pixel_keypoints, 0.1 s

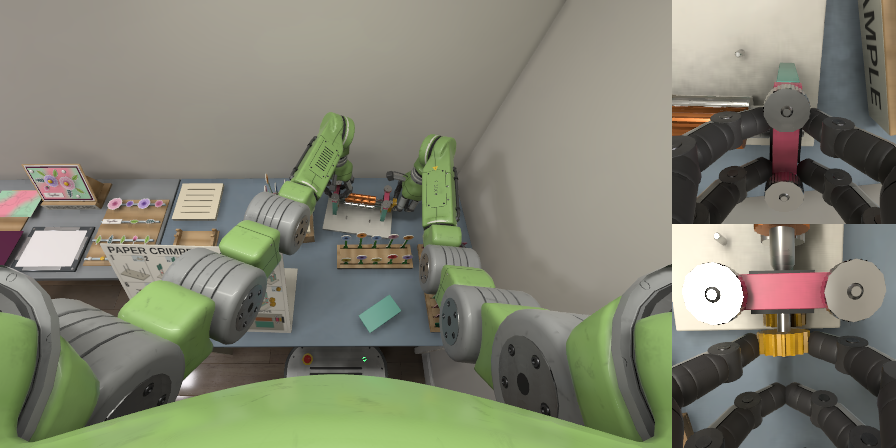R 213 -66 908, -15 44 88, 16 -87 46, 25, tips 18 -20 146, 18 21 146, -18 7 146, -18 -5 146. L 3 -109 903, 1 47 88, -99 -14 8, 16, tips 19 17 147, 18 -15 147, -18 -14 147, -18 16 147. Base. Head 0 62. Camera 850, 0 -47 -88

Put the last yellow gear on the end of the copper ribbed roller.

R576437501561474505562462497t500507498i499491497m500490496r500510496 L500413500497448500502450501t500485494i500521491m500518491r500479491 B500500500
